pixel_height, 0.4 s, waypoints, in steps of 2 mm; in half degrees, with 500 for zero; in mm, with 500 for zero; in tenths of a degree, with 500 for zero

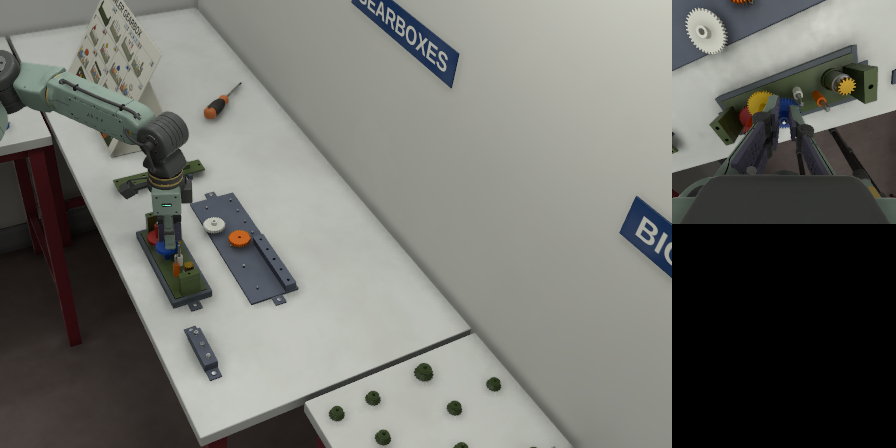R -236 1047 1116, 0 100 0, 16 0 -99, 11. Base. Camera 1921, 6 66 75, 100 -9 0

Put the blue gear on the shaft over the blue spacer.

R169239434500500500498 B500500500
